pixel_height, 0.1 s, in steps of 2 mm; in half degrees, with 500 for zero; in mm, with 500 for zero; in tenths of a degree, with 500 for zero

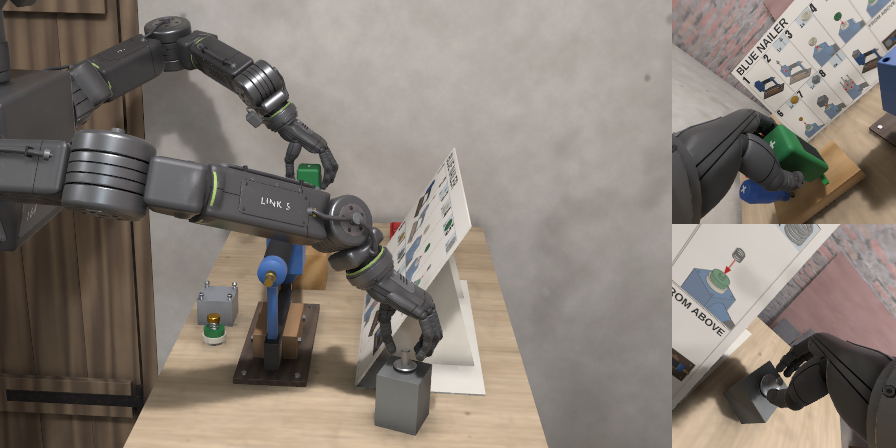R 108 550 1035, 0 100 0, 100 0 -6, 24, tips 13 19 105, 18 56 106, 4 57 105, -10 57 102, -23 58 92. L -41 470 1519, 0 100 0, -100 0 10, 45, tips 12 -11 104, 17 -68 105, 3 -70 105, -10 -69 102, -23 -74 92. Base. Camera 1463, 1 34 94, 100 -2 0

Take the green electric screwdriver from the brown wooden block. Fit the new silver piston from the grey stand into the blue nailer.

R405349454500500500491t500505500i500494500m500495500r500495500l500495500 L307190488500500500493t500496500i500505500m500504500r500505500l500502500 B500500500
